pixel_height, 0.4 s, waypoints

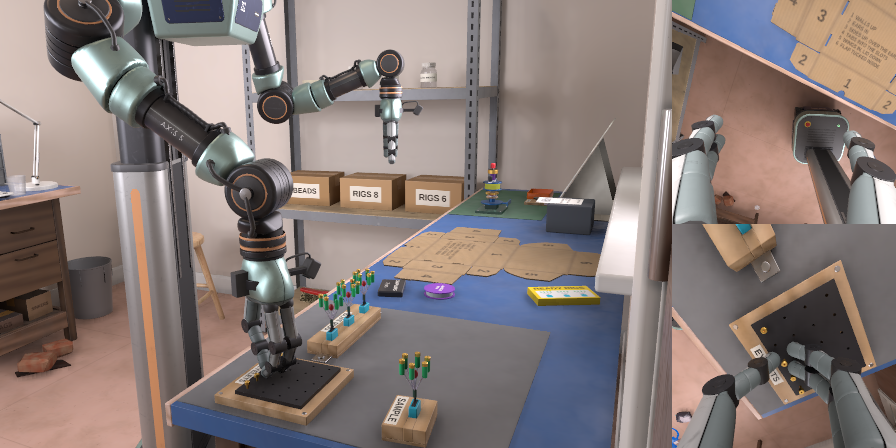R -99 355 750, 0 100 0, 62 0 -79, 7, tips 0 -13 145, 12 11 146, -12 12 147. L 142 180 1608, 0 100 0, -6 0 -100, 126, tips 0 75 145, 12 -74 147, -12 -74 147. Base. Camera 389, -1 22 98, 100 3 0

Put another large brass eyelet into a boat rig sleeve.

R268360033500500500493t500506500i500492500m500492500 L390154209500500500500 B500500500
